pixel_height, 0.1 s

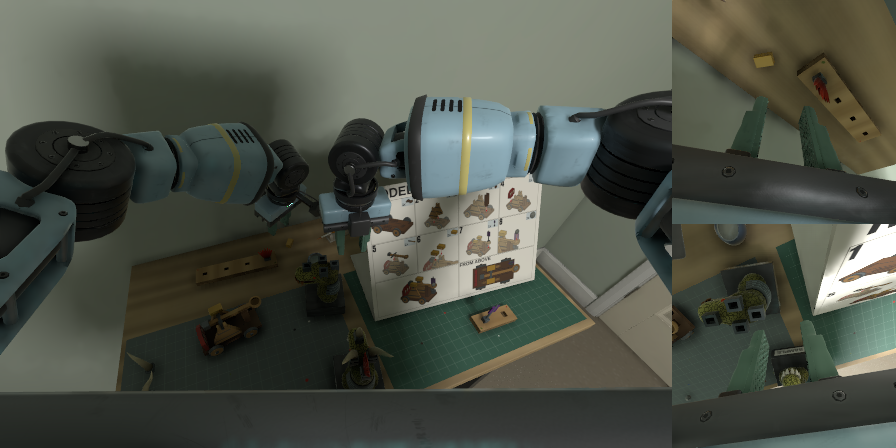R 30 444 358, 0 100 -1, 98 0 19, 32. L -140 532 494, -22 96 16, -60 0 -80, 32. Base. Camera 643, 0 73 68, 100 0 0

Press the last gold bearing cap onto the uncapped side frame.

R351245199 L279225103503538503500
